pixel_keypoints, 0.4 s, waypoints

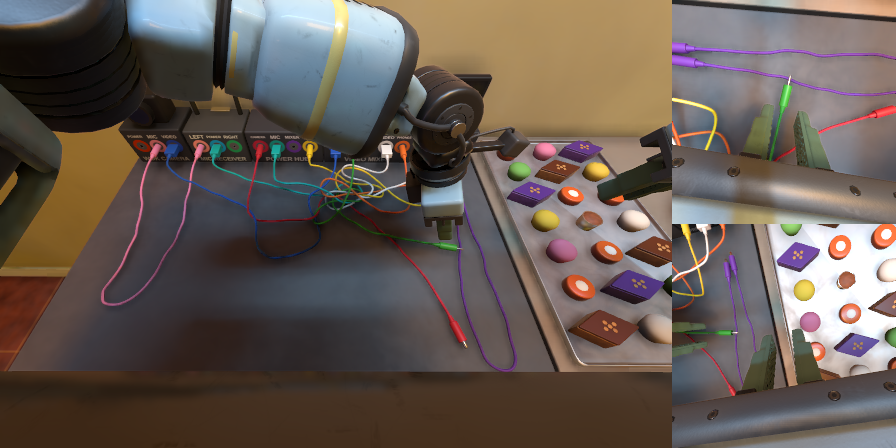R 347 -42 327, -1 25 97, 100 0 1, 19. L 176 1 440, 34 58 74, -18 81 -56, 24. Base. Head 0 55. Camera 429, 0 -57 -82

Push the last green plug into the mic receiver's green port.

R899362501 L603461606607543589607513583 B500500500 E500500
